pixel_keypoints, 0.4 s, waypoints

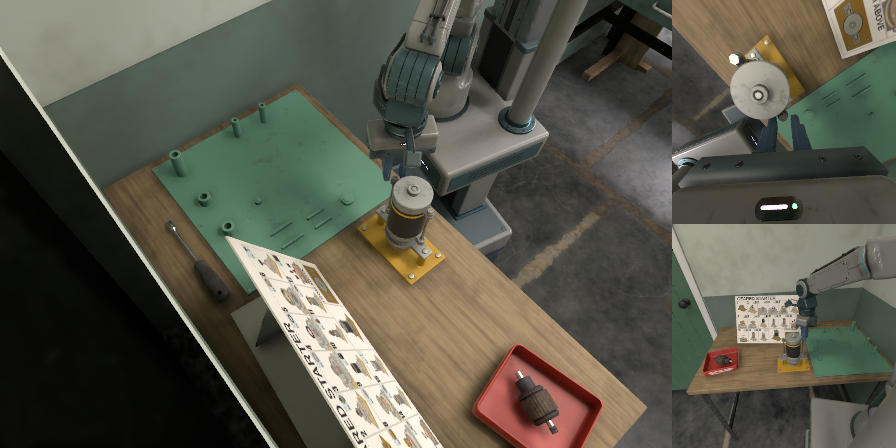R 107 -94 908, -2 52 85, -99 10 -8, 19. Camera 910, 1 -52 -86

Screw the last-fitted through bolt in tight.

R563357498560415505551433492
